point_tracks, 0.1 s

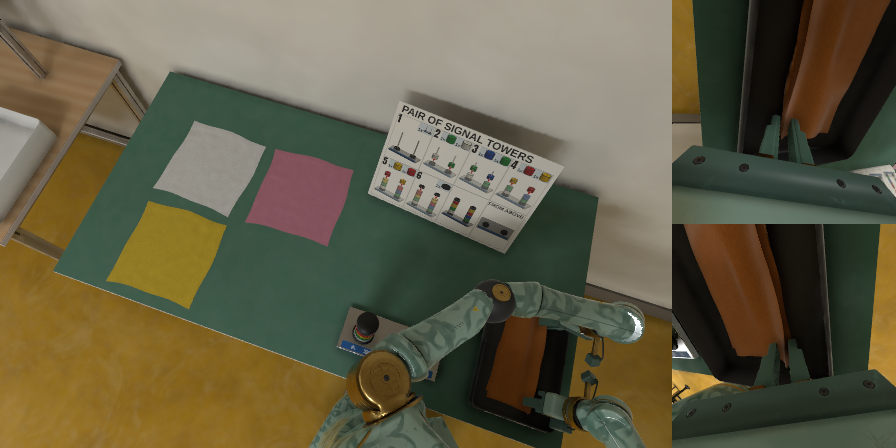R 478 438 1076, -34 22 92, 88 41 23, 14. L 548 258 1144, -35 22 91, -88 -42 -24, 13. Base. Camera 2005, 0 -35 -94
0: (571.6, 411.0, 0.966)
1: (525.4, 400.2, 1.072)
2: (536.2, 404.5, 1.080)
10: (586.4, 321.8, 1.035)
11: (541.3, 320.1, 1.140)
12: (551.0, 324.7, 1.148)
base: (0.000, 0.000, 0.000)

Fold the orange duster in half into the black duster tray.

0: (572.8, 410.7, 0.964)
1: (524.7, 399.4, 1.069)
2: (538.9, 405.1, 1.079)
10: (587.6, 321.6, 1.033)
11: (540.6, 319.1, 1.137)
12: (553.6, 325.3, 1.147)
